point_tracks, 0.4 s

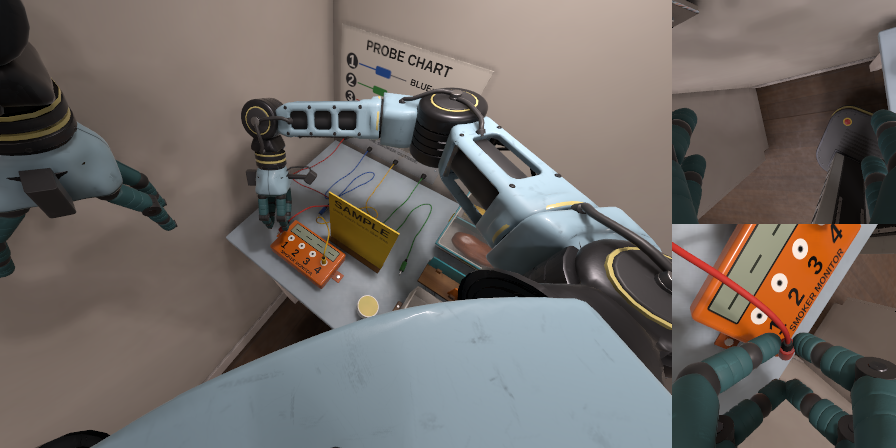R -135 -4 524, -3 85 52, 1 52 -85, 6, tips 19 -9 131, 19 13 131, -19 7 130, -19 -4 130. L -273 4 250, -42 53 74, 71 -31 63, 112, tips 19 66 131, 19 -66 131, -19 -66 131, -19 66 131. Base. Head -20 60. Camera 553, 0 -50 -87
0: (271.6, 171.3, 0.462)
1: (278.5, 218.3, 0.535)
2: (276.2, 224.0, 0.513)
3: (0.019, -0.009, 0.131)
4: (0.019, 0.013, 0.131)
5: (-0.019, 0.007, 0.130)
6: (-0.019, -0.004, 0.130)
10: (26.2, 140.7, 0.161)
11: (161.4, 210.2, 0.291)
12: (-8.3, 249.1, 0.209)
13: (0.019, 0.066, 0.131)
14: (0.019, -0.066, 0.131)
15: (-0.019, -0.066, 0.131)
16: (-0.019, 0.066, 0.131)
base: (0.000, 0.000, 0.000)
head: (-0.351, 1.043)

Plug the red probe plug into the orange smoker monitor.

0: (272.7, 181.4, 0.442)
1: (290.2, 226.3, 0.520)
2: (286.4, 231.7, 0.505)
3: (0.019, 0.002, 0.126)
4: (0.019, -0.006, 0.123)
5: (-0.019, -0.007, 0.123)
6: (-0.019, 0.009, 0.123)
10: (26.4, 140.6, 0.161)
11: (161.4, 210.1, 0.291)
12: (-8.1, 249.0, 0.209)
